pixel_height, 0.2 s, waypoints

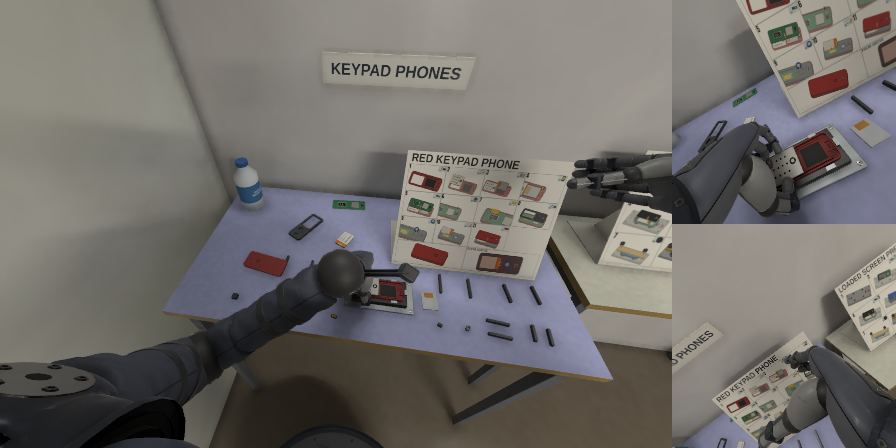R 379 233 337, -71 45 55, 68 23 69, 96, tips 15 -12 123, 21 106 124, 4 106 125, -13 107 122, -28 104 102. L 73 526 316, 20 98 -5, -13 -3 -99, 22, tips 16 -21 107, 17 -72 107, 6 -44 65, -10 -42 58, -22 -41 53. Base. Head 17 45. Camera 552, 0 71 70, 100 0 0

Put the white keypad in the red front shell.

R580174319 L367286025500500500485t500496499i500505499m500500500r500500500l501501501
